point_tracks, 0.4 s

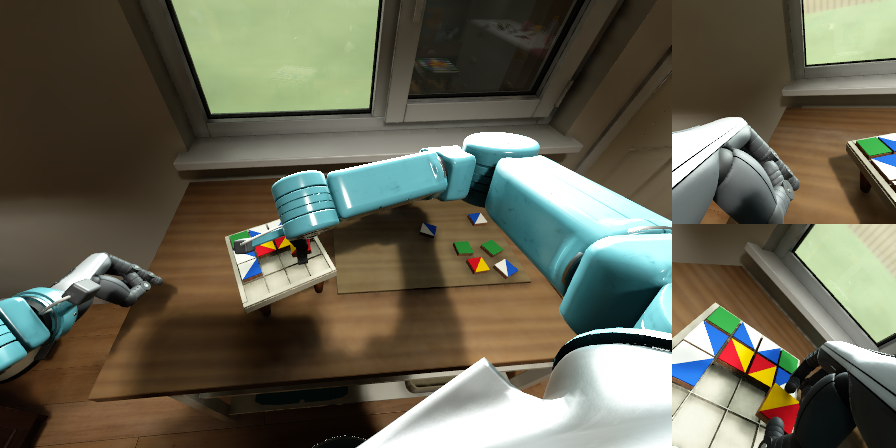R -70 44 525, 1 70 72, -21 -70 68, 21, tips 17 22 107, 17 70 108, 6 45 63. L -312 99 454, 41 30 86, 62 60 -50, 0, tips 21 -44 80, 18 -47 124, 6 -43 74. Base. Head -28 47. Camera 1338, 0 -68 -73
0: (291.5, 199.0, 0.439)
1: (300.6, 253.1, 0.512)
2: (298.2, 237.6, 0.539)
3: (0.017, 0.022, 0.107)
4: (0.017, 0.070, 0.108)
5: (0.006, 0.045, 0.063)
10: (61.4, 271.0, 0.351)
11: (154.3, 285.1, 0.449)
12: (151.1, 276.7, 0.459)
13: (0.021, -0.044, 0.080)
14: (0.018, -0.047, 0.124)
15: (0.006, -0.043, 0.074)
base: (0.000, 0.000, 0.000)
head: (-0.487, 0.822)

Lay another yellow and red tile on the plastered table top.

0: (254.4, 213.8, 0.441)
1: (270.1, 261.9, 0.520)
2: (266.5, 252.6, 0.535)
3: (0.017, 0.027, 0.105)
4: (0.018, 0.062, 0.105)
10: (61.2, 270.9, 0.351)
11: (154.2, 285.0, 0.449)
12: (151.0, 276.6, 0.459)
13: (0.022, -0.045, 0.081)
14: (0.018, -0.047, 0.125)
head: (-0.490, 0.822)
